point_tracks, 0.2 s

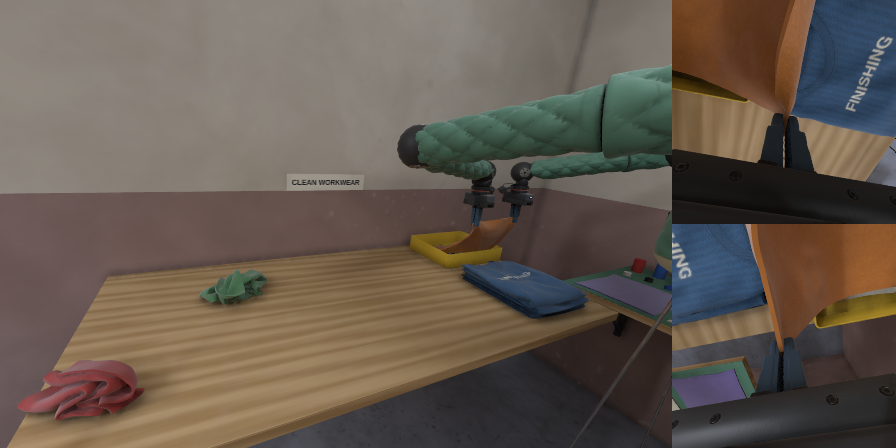R 787 -19 1329, -5 97 23, -40 -23 89, 3. L 568 -3 1226, -5 97 24, 40 24 -88, 4. Base. Camera 531, 7 -96 -28
0: (517.6, 191.8, 1.301)
1: (515.0, 219.3, 1.319)
2: (510.2, 218.2, 1.339)
10: (478.9, 193.0, 1.197)
11: (476.6, 222.8, 1.215)
12: (471.7, 221.5, 1.237)
base: (0.000, 0.000, 0.000)

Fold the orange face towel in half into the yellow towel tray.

0: (517.5, 192.0, 1.302)
1: (514.8, 219.4, 1.320)
2: (510.4, 218.4, 1.339)
10: (478.7, 193.0, 1.198)
11: (476.3, 222.9, 1.216)
12: (471.8, 221.6, 1.236)
